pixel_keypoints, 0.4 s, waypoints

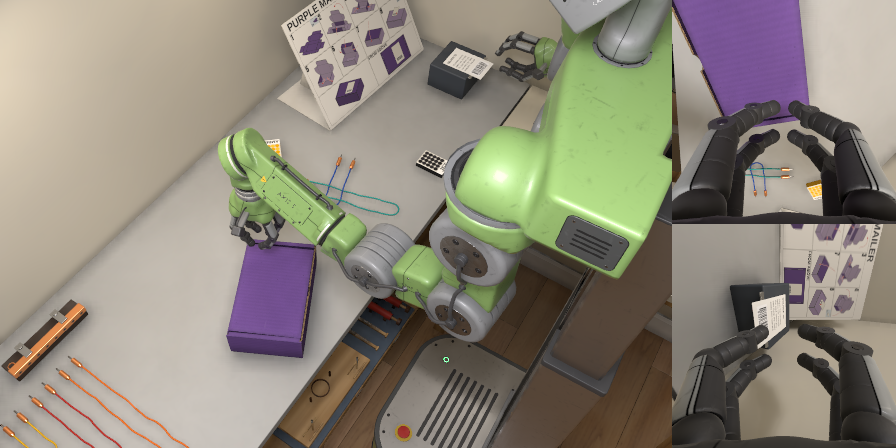R 436 -429 1683, -75 -17 64, -35 -72 -60, 30, tips 18 -23 146, 18 23 146, -18 23 147, -18 -23 146. L -158 25 1357, 1 59 81, -95 -25 19, 8, tips 19 12 146, 18 -12 146, -18 -12 147, -18 12 147. Base. Camera 2043, 0 -58 -81

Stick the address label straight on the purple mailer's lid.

R707262514665273514661248514t500501500i500500500r500500500 L417463500416513500431520500t500500500i500500500m500499499r500501499 B500500500
